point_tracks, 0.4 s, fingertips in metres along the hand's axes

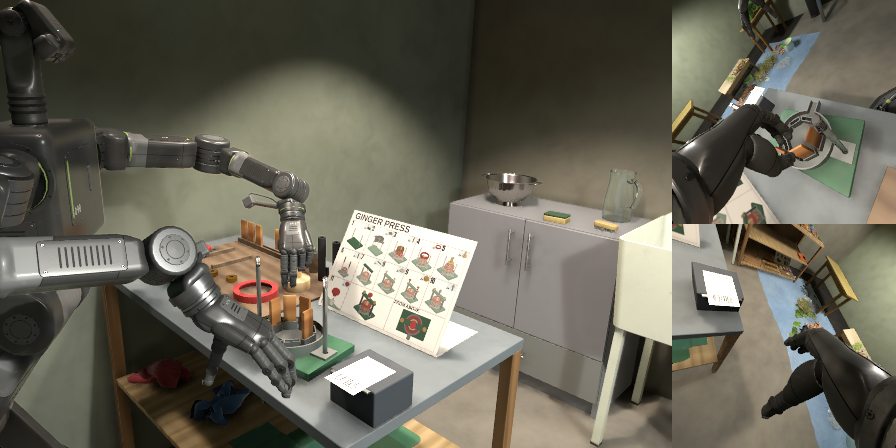R -129 229 799, -1 96 28, 100 2 -4, 96, tips 15 -12 123, 21 106 124, 4 106 125, -13 107 122, -28 104 102. L -111 130 1270, -1 97 26, -15 -26 95, 19, tips 15 -29 124, 24 -63 125, 6 -63 125, -10 -41 58, -22 -41 52. Base. Camera 1434, 1 -96 -28
0: (244.2, 303.7, 0.765)
1: (207.9, 377.2, 0.801)
2: (286.3, 379.9, 0.797)
3 thumb: (0.015, -0.012, 0.123)
4 index: (0.021, 0.106, 0.124)
5 middle: (0.004, 0.106, 0.125)
6 ring: (-0.013, 0.107, 0.122)
7 little: (-0.028, 0.104, 0.102)
10: (286.9, 229.1, 1.239)
11: (287.0, 275.6, 1.289)
12: (288.1, 281.6, 1.252)
13 thumb: (0.015, -0.029, 0.124)
14 index: (0.024, -0.063, 0.125)
15 middle: (0.006, -0.063, 0.125)
16 ring: (-0.010, -0.041, 0.058)
17 little: (-0.022, -0.041, 0.052)
base: (0.000, 0.000, 0.000)

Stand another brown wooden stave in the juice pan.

0: (243.8, 303.1, 0.765)
1: (207.7, 376.7, 0.801)
2: (286.1, 379.3, 0.797)
10: (279.6, 206.4, 1.320)
11: (278.2, 250.7, 1.371)
12: (284.4, 255.6, 1.335)
13 thumb: (0.015, -0.028, 0.124)
14 index: (0.024, -0.064, 0.125)
15 middle: (0.006, -0.065, 0.125)
16 ring: (-0.010, -0.040, 0.063)
17 little: (-0.021, -0.039, 0.058)
